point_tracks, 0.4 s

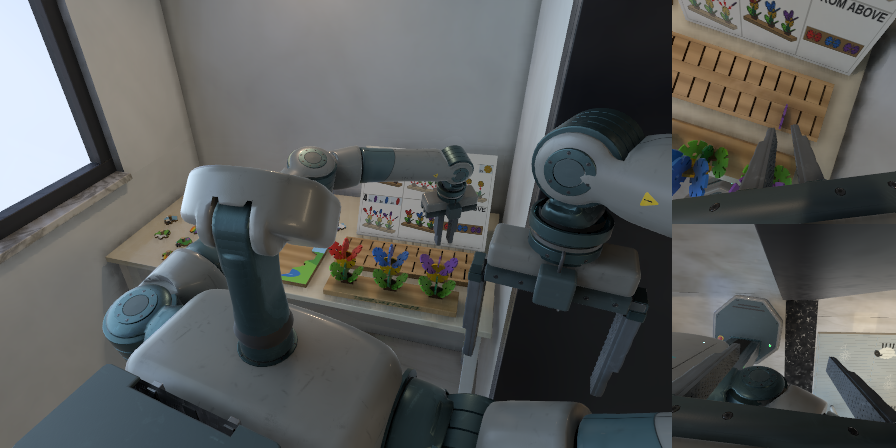R 228 160 514, 5 84 54, 89 20 -40, 128. L 294 40 1196, 8 68 73, 98 -18 5, 22. Base. Camera 845, -5 -84 -54
0: (551.8, 280.9, 0.449)
1: (465.8, 340.4, 0.543)
2: (601.6, 381.5, 0.484)
10: (447.1, 206.5, 1.108)
11: (450.0, 236.3, 1.197)
12: (435.1, 239.0, 1.194)
base: (0.000, 0.000, 0.000)

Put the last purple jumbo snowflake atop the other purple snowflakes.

0: (551.5, 280.8, 0.449)
1: (465.7, 340.3, 0.543)
2: (601.5, 381.4, 0.484)
10: (443.1, 215.1, 1.135)
11: (448.5, 242.9, 1.222)
12: (433.1, 242.1, 1.231)
